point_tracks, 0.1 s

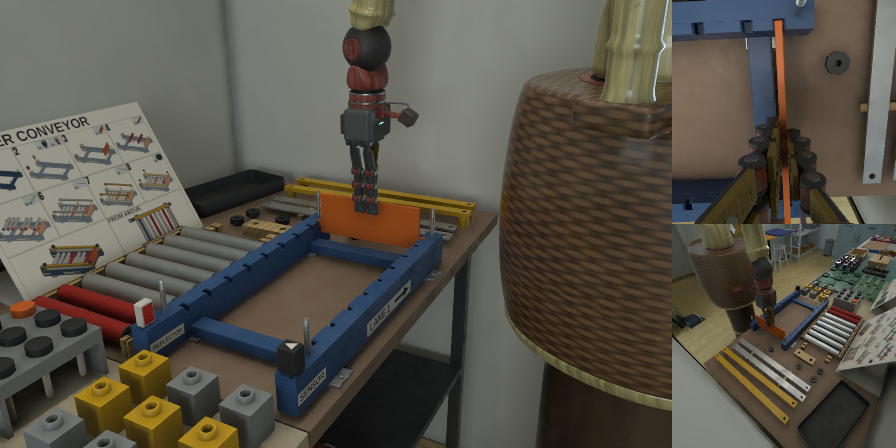R 60 -40 1126, 3 93 37, 49 -33 81, 6. Base. Camera 487, -2 -93 -36
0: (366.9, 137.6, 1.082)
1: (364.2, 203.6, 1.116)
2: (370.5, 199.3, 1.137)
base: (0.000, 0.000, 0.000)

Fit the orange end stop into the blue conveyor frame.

0: (367.0, 137.4, 1.082)
1: (363.1, 204.2, 1.111)
2: (371.7, 198.3, 1.141)
